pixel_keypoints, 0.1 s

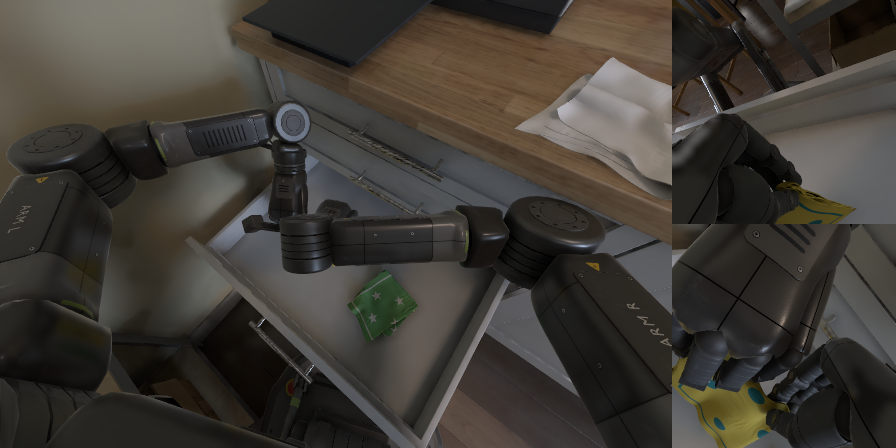R -10 23 557, 8 47 88, 27 -86 43, 0, tips 17 40 124, 24 54 127, 4 50 125, -13 47 121, -28 49 109. L -101 -3 575, 10 46 88, 19 -88 44, 0, tips 12 -38 125, 22 -51 126, 3 -52 127, -13 -50 123, -28 -49 110. Base. Head 14 46. Camera 1152, -7 -46 -89

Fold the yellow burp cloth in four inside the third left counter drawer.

R488471503494520502497508502t501521491i496484494m500495497r500500500l500501500 L442455501458494500456504501t505475490i498512494m501508495r501506497l500500500 B500500500
